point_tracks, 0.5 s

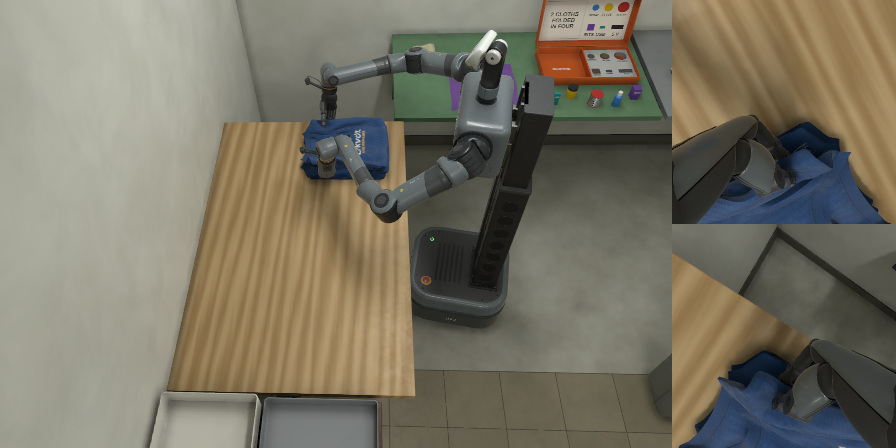R -52 -423 2383, -11 99 -3, 12 5 99, 3, tips 16 32 124, 24 51 125, 6 52 125, -13 48 121. L -54 -243 2254, -6 -36 93, -9 -93 -37, 1, tips 16 -33 125, 24 -51 125, 6 -50 125, -13 -48 121. Base. Camera 1758, -5 -58 -81
0: (326.0, 95.9, 2.387)
1: (322.4, 123.0, 2.372)
2: (323.2, 124.2, 2.394)
3: (0.016, 0.032, 0.124)
4: (0.024, 0.051, 0.125)
5: (0.006, 0.052, 0.125)
6: (-0.013, 0.048, 0.121)
10: (322.9, 170.8, 2.143)
11: (321.3, 160.0, 2.250)
12: (321.8, 165.1, 2.258)
13: (0.016, -0.033, 0.125)
14: (0.024, -0.051, 0.125)
15: (0.006, -0.050, 0.125)
16: (-0.013, -0.048, 0.121)
base: (0.000, 0.000, 0.000)

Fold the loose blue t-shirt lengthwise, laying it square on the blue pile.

0: (326.0, 97.2, 2.388)
1: (322.4, 124.5, 2.374)
2: (323.1, 125.5, 2.394)
3: (0.020, 0.065, 0.110)
4: (0.022, 0.032, 0.116)
5: (0.006, 0.042, 0.120)
6: (-0.012, 0.048, 0.120)
10: (323.0, 170.5, 2.149)
11: (321.4, 159.9, 2.257)
12: (321.9, 164.7, 2.264)
13: (0.021, -0.067, 0.110)
14: (0.022, -0.031, 0.116)
15: (0.006, -0.040, 0.120)
